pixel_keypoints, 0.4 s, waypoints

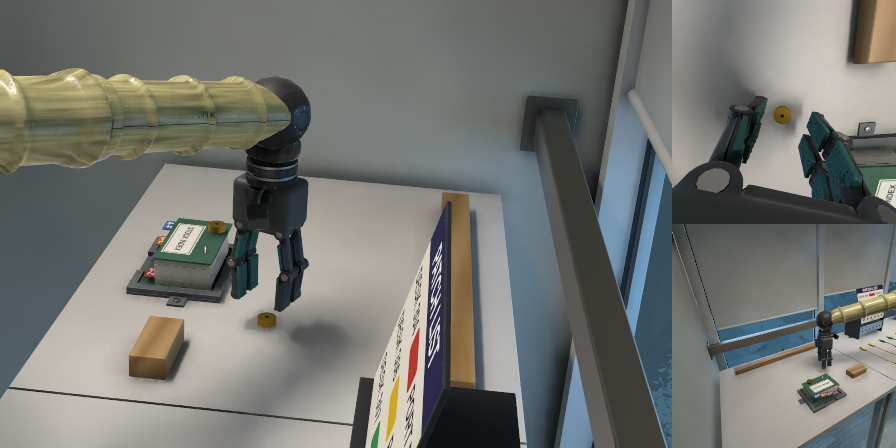R -89 79 1431, -7 92 39, -90 -23 38, 50. Base. Camera 698, 6 -92 -39

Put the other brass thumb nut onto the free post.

R434463500454603500406582500 B501500500
